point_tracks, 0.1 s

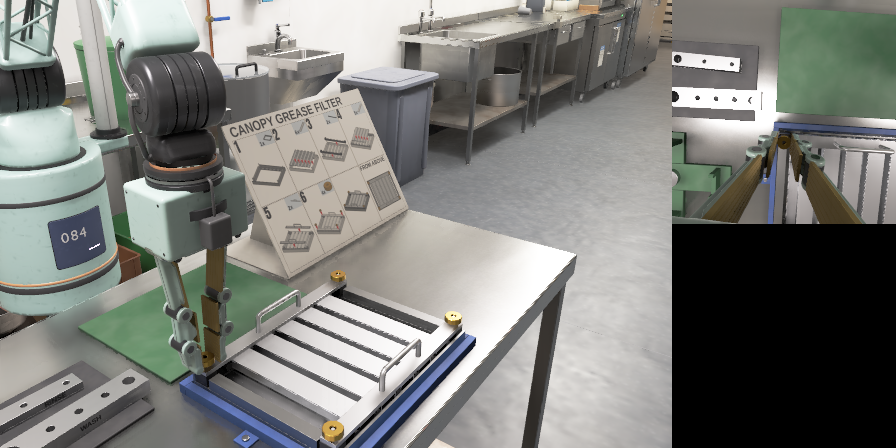R -176 165 811, 0 91 41, 66 -31 68, 24. Base. Camera 1422, 0 -91 -41
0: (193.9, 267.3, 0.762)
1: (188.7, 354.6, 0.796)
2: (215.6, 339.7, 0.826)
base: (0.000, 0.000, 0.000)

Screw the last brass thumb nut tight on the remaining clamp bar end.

0: (194.5, 268.3, 0.761)
1: (191.7, 354.3, 0.798)
2: (213.9, 342.1, 0.823)
